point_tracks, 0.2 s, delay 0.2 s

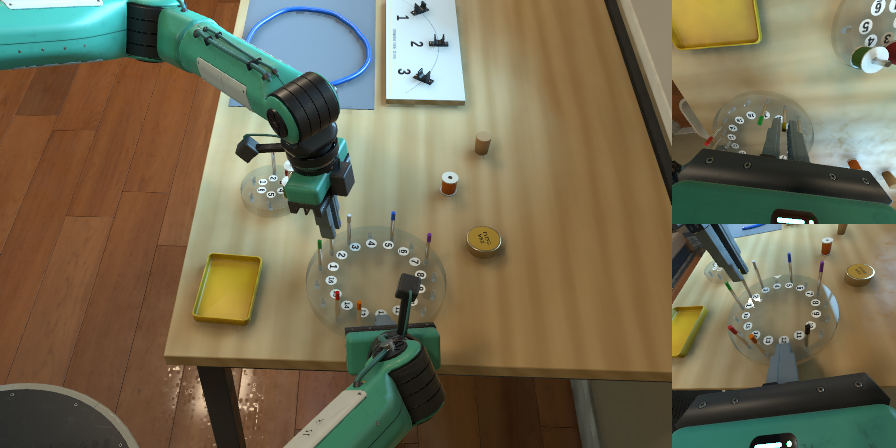R 63 134 1065, -5 -18 98, 100 -6 4, 0. L -8 2 1138, 16 71 69, 35 -69 63, 10. Camera 918, 0 -67 -74
0: (393.5, 354.1, 0.948)
1: (374.7, 323.9, 1.065)
2: (389.6, 323.0, 1.066)
10: (314.3, 160.6, 1.055)
11: (333.1, 217.2, 1.147)
12: (325.5, 232.0, 1.128)

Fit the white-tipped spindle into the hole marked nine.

0: (393.1, 355.8, 0.952)
1: (374.4, 326.5, 1.069)
2: (389.3, 325.5, 1.070)
10: (314.9, 160.1, 1.055)
11: (334.6, 214.1, 1.151)
12: (324.1, 234.5, 1.124)
